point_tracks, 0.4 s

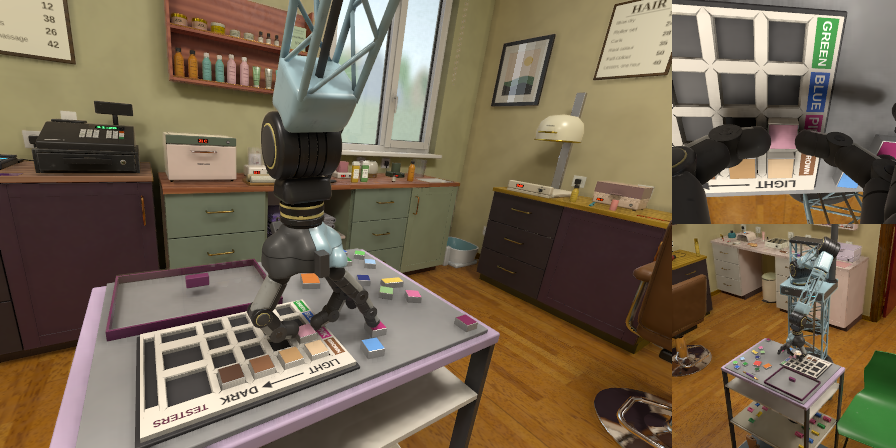R -47 163 490, -1 95 32, 86 -15 48, 20, tips 0 -24 158, 30 106 171, 0 20 160, -30 106 171. Base. Camera 329, 8 -96 -28
0: (302.4, 257.6, 0.452)
1: (292.2, 332.5, 0.481)
2: (315.9, 324.4, 0.500)
3: (0.000, -0.024, 0.158)
4: (0.030, 0.106, 0.171)
5: (0.000, 0.020, 0.160)
6: (-0.030, 0.106, 0.171)
base: (0.000, 0.000, 0.000)

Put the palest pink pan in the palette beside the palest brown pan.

0: (302.7, 258.6, 0.453)
1: (293.6, 332.9, 0.483)
2: (315.0, 325.6, 0.500)
3: (0.000, -0.022, 0.157)
4: (0.030, 0.113, 0.166)
5: (0.000, 0.018, 0.159)
6: (-0.030, 0.113, 0.166)
